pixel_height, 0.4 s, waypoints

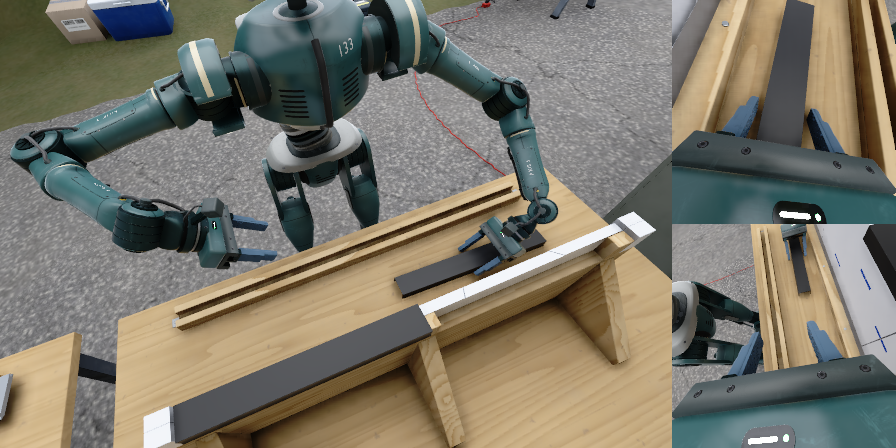R -179 494 316, 69 67 27, 36 1 -93, 62. L 307 782 407, -70 67 -25, -32 1 95, 69. Base. Camera 803, -7 82 57, 100 8 0

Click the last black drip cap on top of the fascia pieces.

R264239309 L470259021500500500474
